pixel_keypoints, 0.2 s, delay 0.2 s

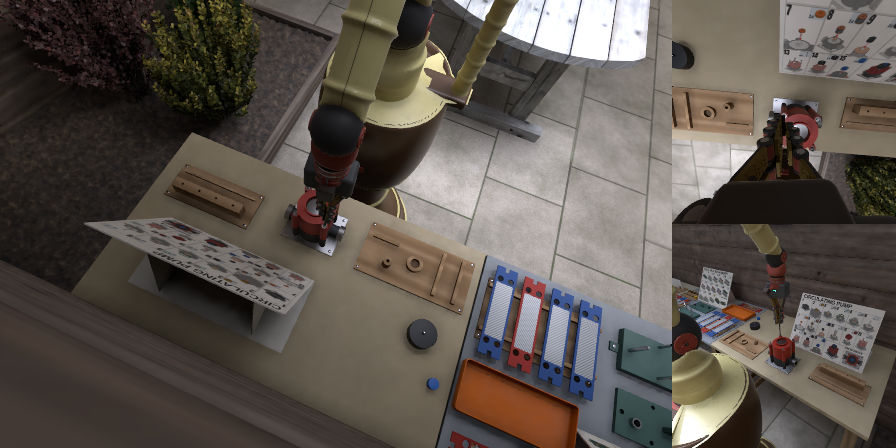R -21 -30 825, -8 41 91, -96 -27 4, 4. Base. Camera 1756, 8 -42 -91

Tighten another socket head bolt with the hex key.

R490433503490481499486472505 B500500500
